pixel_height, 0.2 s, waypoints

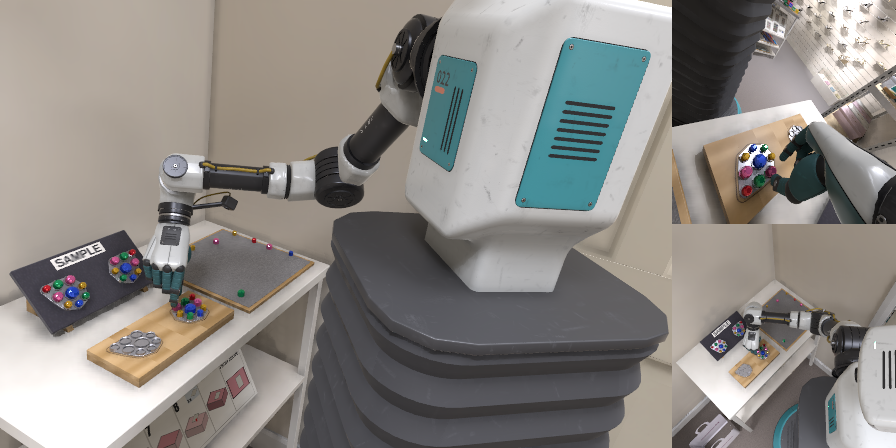R -237 531 813, 0 100 0, 12 0 -99, 12, tips 15 28 124, 15 65 126, 6 44 67, -10 40 59, -22 40 53. Base. Camera 591, 6 38 92, 99 -15 0

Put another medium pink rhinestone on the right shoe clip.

R174295059500500500498t500500500i500500500m500498504r500500504l500499504 B500500500
